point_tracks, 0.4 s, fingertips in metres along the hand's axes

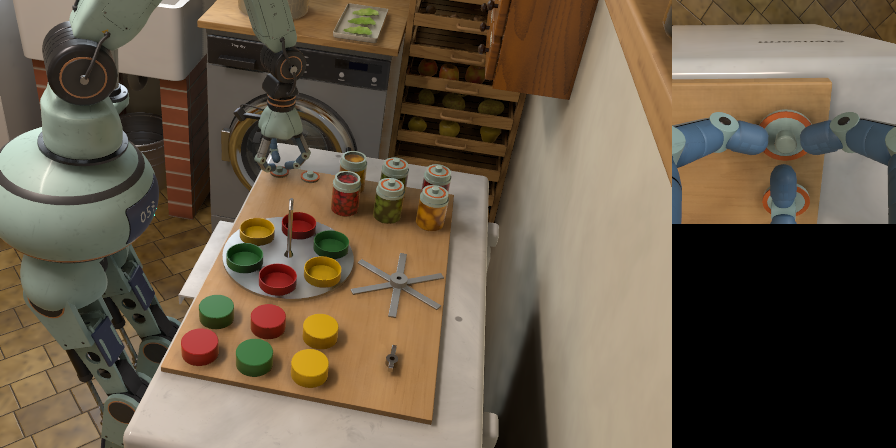R -126 -127 1619, -8 81 59, 66 -40 64, 25, tips 0 -20 133, 18 10 132, -18 10 132. Base. Camera 885, 8 -81 -59
0: (279.8, 117.6, 1.549)
1: (270.9, 169.4, 1.605)
2: (285.1, 162.3, 1.634)
3 thumb: (0.000, -0.020, 0.133)
4 index: (0.018, 0.010, 0.132)
5 middle: (-0.018, 0.010, 0.132)
base: (0.000, 0.000, 0.000)

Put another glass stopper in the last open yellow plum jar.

0: (279.4, 123.0, 1.556)
1: (272.4, 173.5, 1.616)
2: (283.1, 168.1, 1.637)
3 thumb: (0.000, -0.014, 0.133)
4 index: (0.012, 0.007, 0.133)
5 middle: (-0.012, 0.007, 0.133)
